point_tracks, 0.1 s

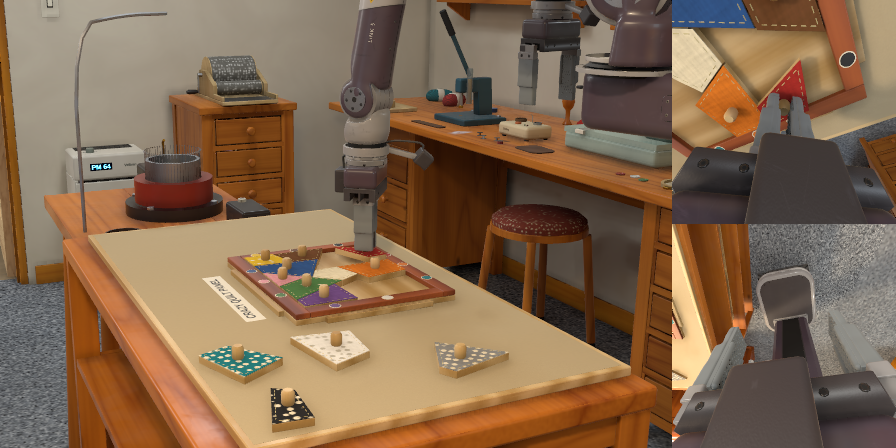R 351 -214 1507, 0 97 26, 77 -16 62, 94. L 46 26 1415, 0 97 25, 24 -25 94, 13. Base. Camera 1281, 0 -97 -26
0: (551.0, 19.8, 1.477)
1: (524.6, 96.5, 1.472)
2: (567.7, 91.4, 1.543)
10: (365.1, 164.1, 1.385)
11: (366.7, 237.2, 1.431)
12: (362.3, 242.7, 1.400)
base: (0.000, 0.000, 0.000)

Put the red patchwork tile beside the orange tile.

0: (551.1, 19.8, 1.477)
1: (524.7, 96.5, 1.472)
2: (567.7, 91.4, 1.543)
10: (365.6, 167.5, 1.385)
11: (366.3, 241.5, 1.425)
12: (363.6, 245.0, 1.406)
